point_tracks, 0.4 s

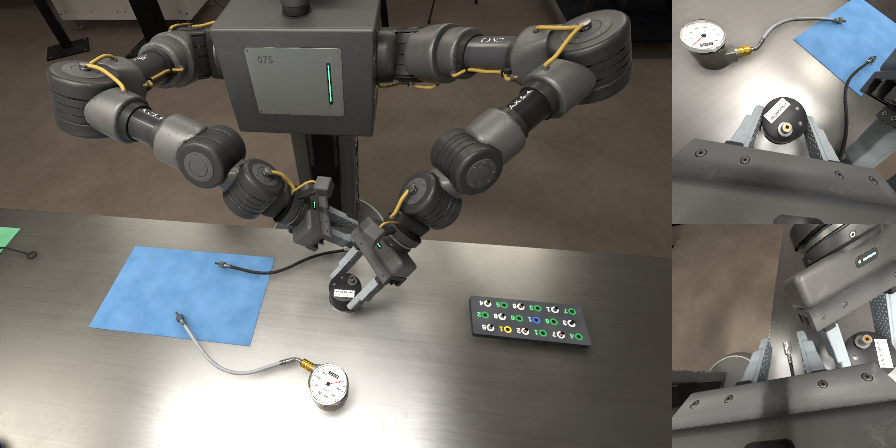R 30 18 713, 77 35 54, 10 77 -63, 36. L 19 112 667, -60 71 37, -44 -68 59, 56. Camera 619, -6 -63 -77
0: (298.2, 209.1, 0.648)
1: (349.2, 221.1, 0.731)
2: (353.1, 244.8, 0.695)
10: (391.3, 239.6, 0.623)
11: (336.2, 270.9, 0.689)
12: (356.0, 304.9, 0.644)

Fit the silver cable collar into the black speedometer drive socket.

0: (299.9, 217.8, 0.666)
1: (349.5, 229.1, 0.748)
2: (353.2, 251.6, 0.714)
10: (391.3, 239.6, 0.623)
11: (338.0, 273.8, 0.685)
12: (354.3, 301.6, 0.648)
